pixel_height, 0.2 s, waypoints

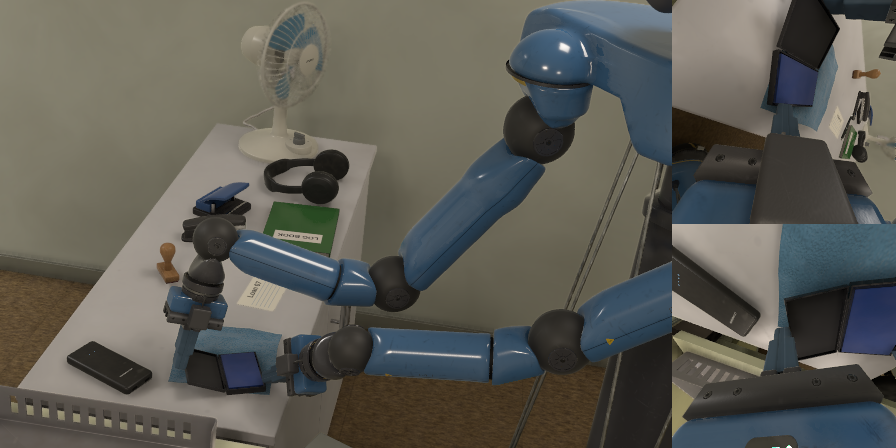R -191 1022 1362, -23 94 -24, 93 28 24, 0. L -32 1047 1363, -56 66 50, -14 -67 73, 0. Camera 1068, 4 48 88, 100 -7 0

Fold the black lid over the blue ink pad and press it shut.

R197342078501499498500 L272378017500500499501
